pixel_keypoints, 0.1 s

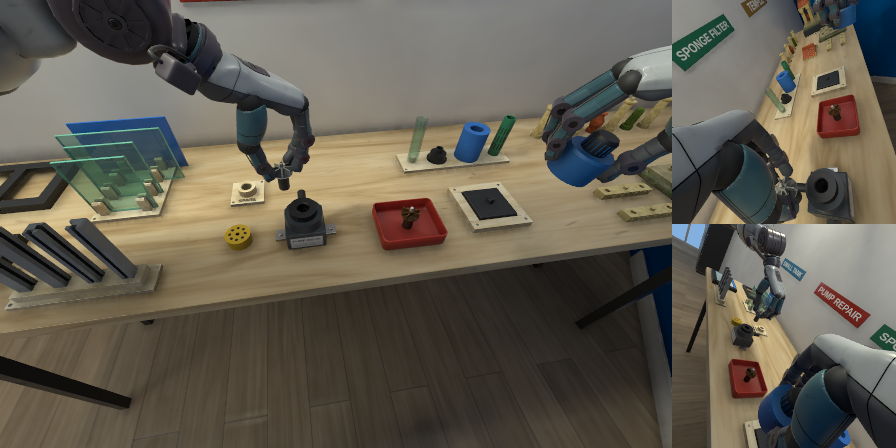R 334 -90 371, -18 56 80, -86 -49 14, 49, tips 21 22 153, 30 93 155, 5 91 155. L -86 -96 441, -1 66 76, -76 49 -43, 25, tips 21 -34 153, 30 -79 155, 6 -79 154. Camera 1267, 0 -66 -75

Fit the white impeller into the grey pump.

R851263500765412503725385497t503545486i500471492m502483495 L451311470454432482469420468t501485496i499511497m500505498
